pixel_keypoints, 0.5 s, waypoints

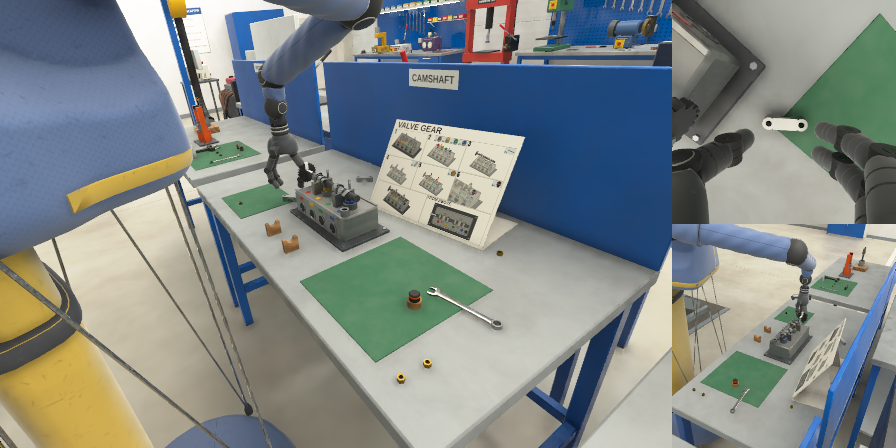R -170 -151 1300, 10 88 47, -94 -7 34, 67, tips 0 -45 177, 15 44 178, -15 44 178. Camera 539, -10 -88 -47

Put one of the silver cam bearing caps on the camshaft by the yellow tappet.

R448401507465449506442447509t500500500i500500500m500500500
